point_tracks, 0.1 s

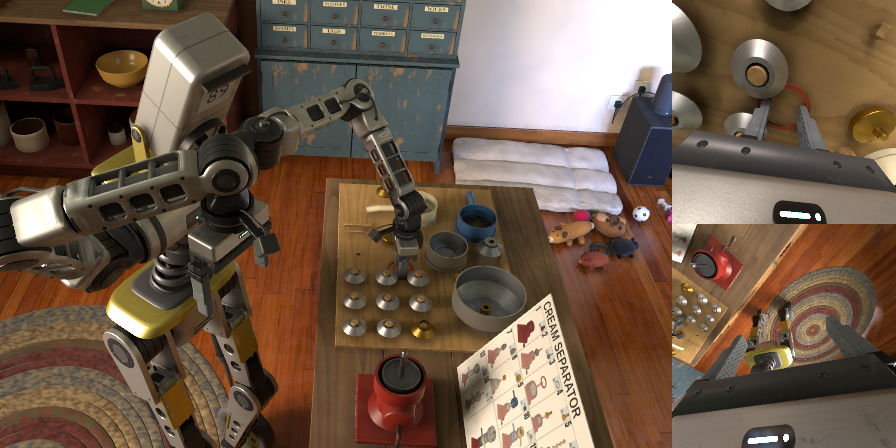R -147 83 969, -4 75 66, -57 52 -63, 110. L 169 113 1755, -4 75 66, -10 -66 75, 37. Base. Camera 2036, 4 -75 -66
0: (228.1, 217.9, 0.890)
1: (262.5, 255.9, 1.010)
2: (202.1, 307.8, 0.928)
10: (404.5, 231.9, 1.677)
11: (397.7, 258.5, 1.777)
12: (401.4, 273.8, 1.734)
base: (0.000, 0.000, 0.000)

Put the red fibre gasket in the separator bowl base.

0: (228.0, 217.7, 0.890)
1: (262.4, 255.7, 1.010)
2: (202.0, 307.7, 0.928)
10: (405.7, 228.0, 1.685)
11: (398.7, 254.3, 1.786)
12: (402.7, 270.4, 1.741)
